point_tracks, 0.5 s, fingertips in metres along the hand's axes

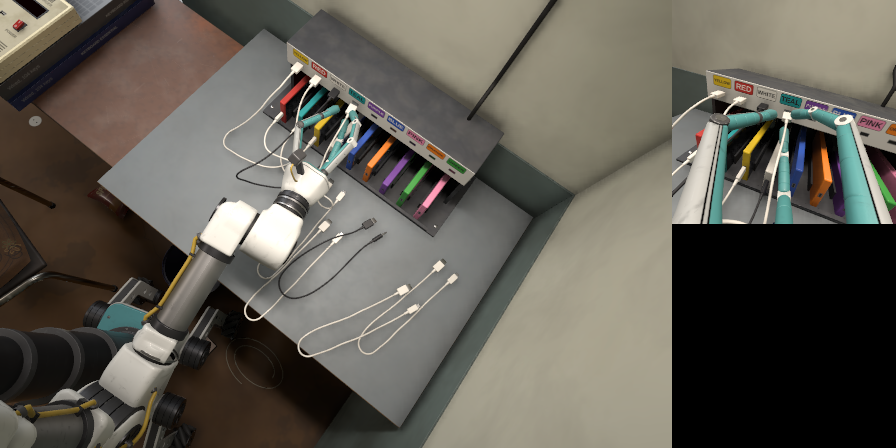R 15 -207 799, 42 -81 40, 82 53 22, 24, tips 0 -19 199, 16 10 199, -16 9 200. Base. Camera 841, 8 -31 -95
0: (315.3, 162.9, 0.750)
1: (333.2, 109.3, 0.794)
2: (351.7, 122.8, 0.804)
3 thumb: (0.000, -0.019, 0.199)
4 index: (0.016, 0.010, 0.199)
5 middle: (-0.016, 0.009, 0.200)
base: (0.000, 0.000, 0.000)

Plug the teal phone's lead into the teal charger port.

0: (306.7, 159.4, 0.756)
1: (331.3, 109.8, 0.803)
2: (350.5, 121.4, 0.798)
3 thumb: (0.000, -0.019, 0.200)
4 index: (0.016, 0.010, 0.200)
